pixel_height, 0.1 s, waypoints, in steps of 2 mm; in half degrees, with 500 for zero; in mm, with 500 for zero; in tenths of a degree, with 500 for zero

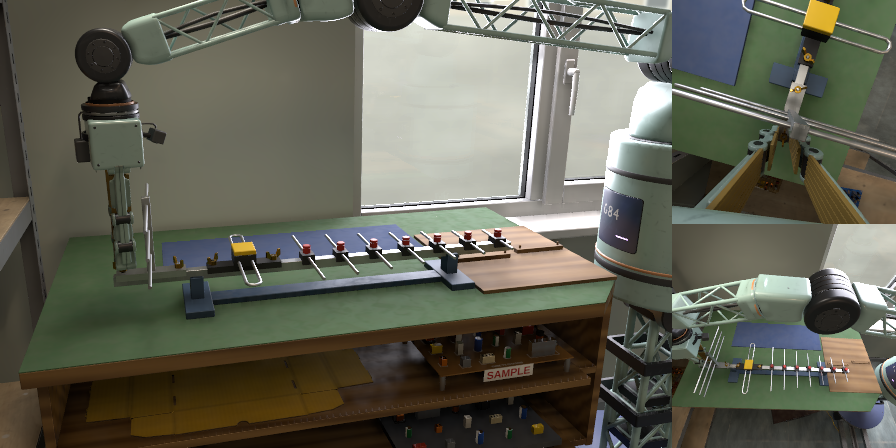R -370 385 1076, 0 100 0, 40 0 -92, 22. Base. Camera 1293, 0 29 96, 100 0 0

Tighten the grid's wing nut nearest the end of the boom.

R123251455500500500500 B500500500
